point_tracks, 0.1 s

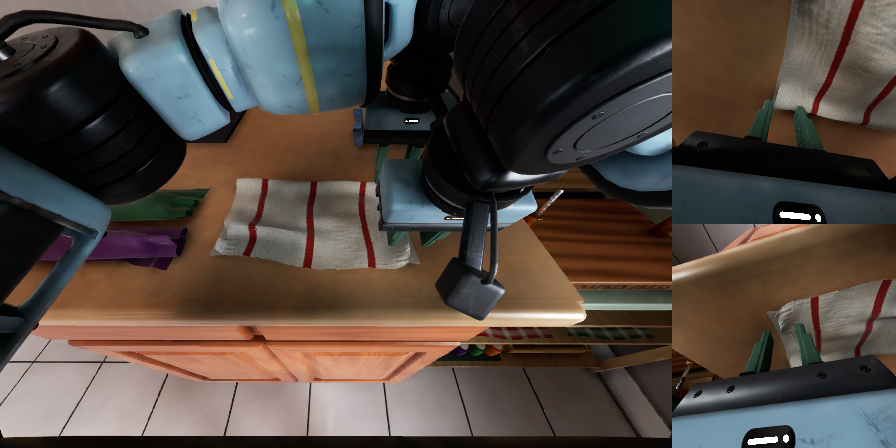R 94 15 284, 0 40 92, -100 0 0, 32. L 91 -80 368, 0 59 81, -100 -2 1, 31. Base. Head 0 49. Camera 1157, 0 -66 -75
0: (457.7, 181.2, 0.173)
1: (430.3, 235.2, 0.284)
2: (388.9, 235.1, 0.283)
10: (410.3, 98.5, 0.271)
11: (375.0, 173.9, 0.369)
12: (406.0, 174.4, 0.368)
base: (0.000, 0.000, 0.000)
head: (0.001, 0.848)

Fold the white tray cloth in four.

0: (452.7, 191.2, 0.181)
1: (427.8, 240.0, 0.291)
2: (387.5, 239.8, 0.291)
10: (408.5, 106.3, 0.278)
11: (374.3, 178.4, 0.375)
12: (404.7, 178.8, 0.375)
head: (0.003, 0.848)
